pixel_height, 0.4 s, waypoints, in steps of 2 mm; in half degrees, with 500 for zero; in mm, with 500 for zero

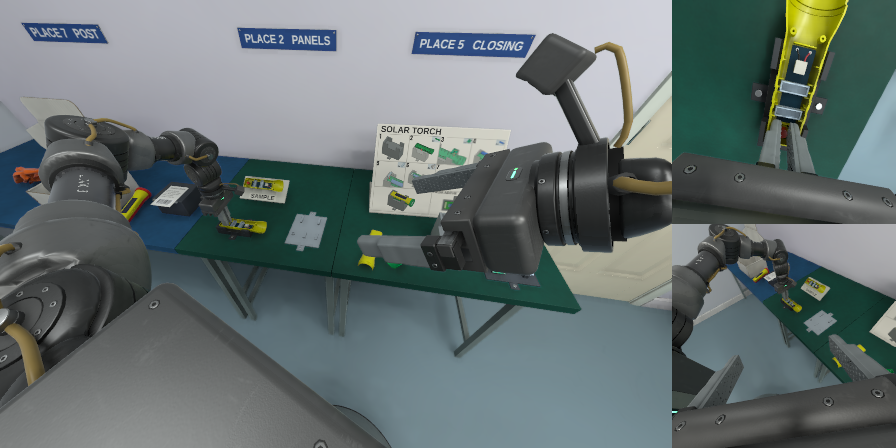R 72 175 193, -63 57 53, 62 -4 78, 110. L -387 586 595, 0 100 0, -18 0 -98, 10. Camera 1424, 0 71 70, 100 0 0

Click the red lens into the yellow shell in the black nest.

R399210624 L225218423500499500515
